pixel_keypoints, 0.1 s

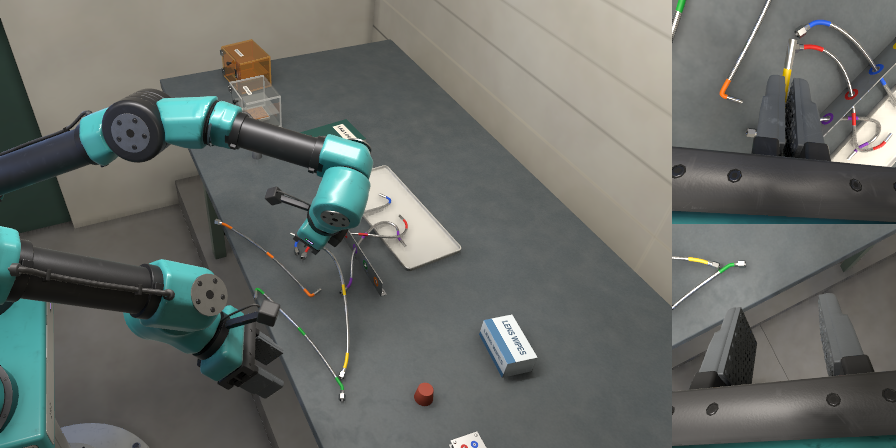R -98 211 885, 67 56 49, 8 60 -79, 50. L -52 25 1181, -32 35 88, 48 -74 47, 4. Camera 953, 4 -73 -69

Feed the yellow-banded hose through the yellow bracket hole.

R369658500 L489469452477489460471501464
